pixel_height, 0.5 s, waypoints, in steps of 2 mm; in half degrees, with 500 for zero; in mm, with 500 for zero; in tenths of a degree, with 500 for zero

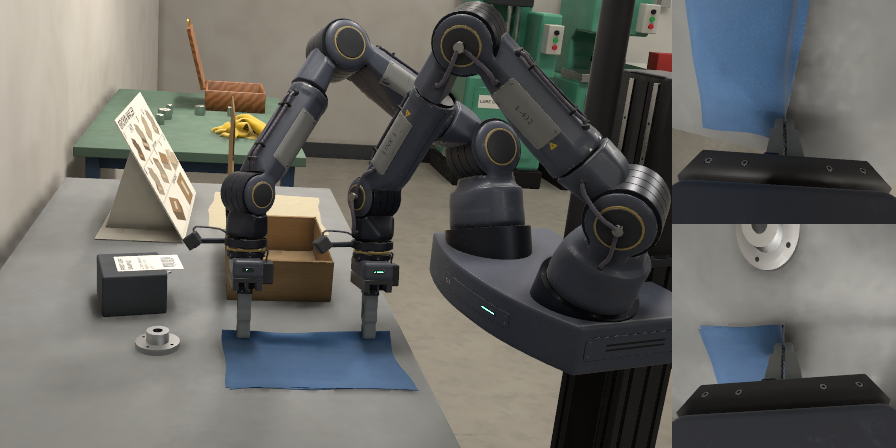R -108 567 1265, 3 98 -20, -17 20 96, 2. L 99 564 1292, 4 98 -21, -16 21 96, 2. Base. Camera 1392, 2 28 96, 100 -8 0

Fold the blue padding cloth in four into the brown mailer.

R242329411500500500503 L367330413499500500503 B500500500
